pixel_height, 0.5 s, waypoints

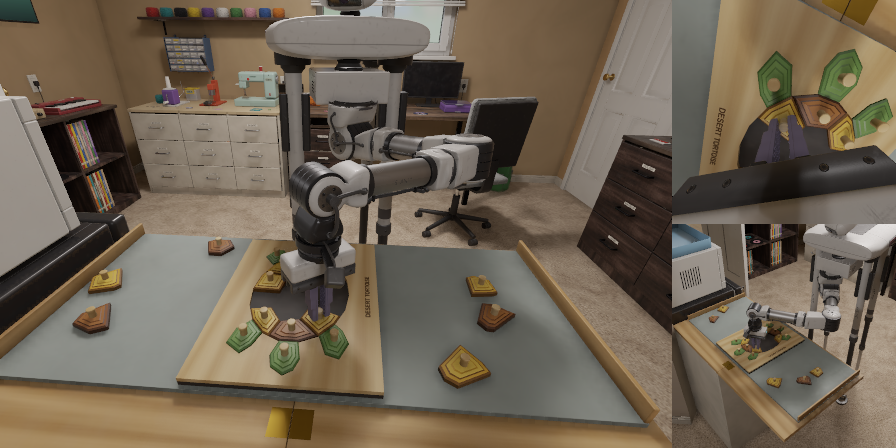R -25 401 421, -1 100 0, -86 -1 -51, 12. Base. Camera 449, 0 48 88, 100 -1 0

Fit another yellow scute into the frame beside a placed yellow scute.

R318310047500500500517 B500500500
